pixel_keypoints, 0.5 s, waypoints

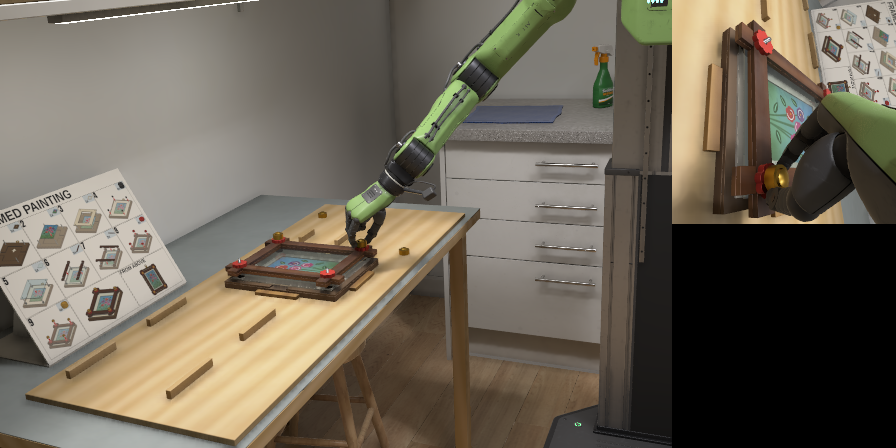R 55 37 1766, -13 76 64, -88 20 -42, 8, tips 14 30 124, 16 62 125, 6 44 67, -10 41 59. Base. Camera 648, -7 -95 -30

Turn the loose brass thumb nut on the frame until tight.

R512455507527522493519521506t503518494i502484495m500500497r499502497 B500500500
